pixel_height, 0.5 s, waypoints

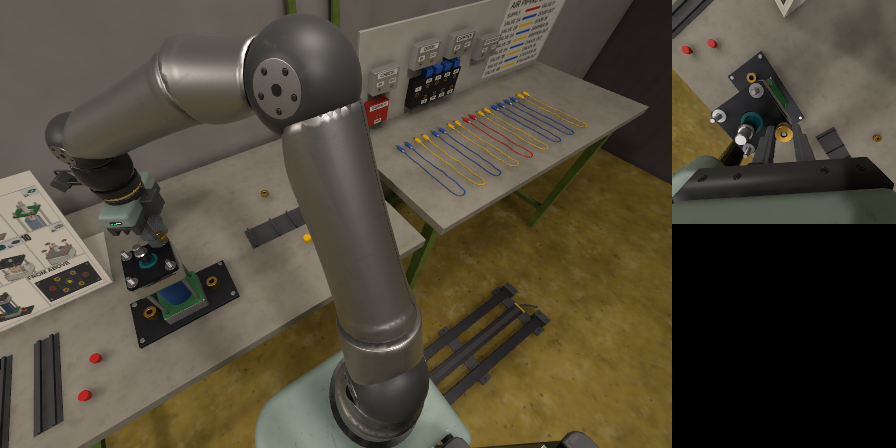R -356 471 349, -1 100 0, -8 0 100, 23. Base. Camera 679, 0 78 63, 100 0 0

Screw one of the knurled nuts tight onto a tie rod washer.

R158235207499630500477 B500500500
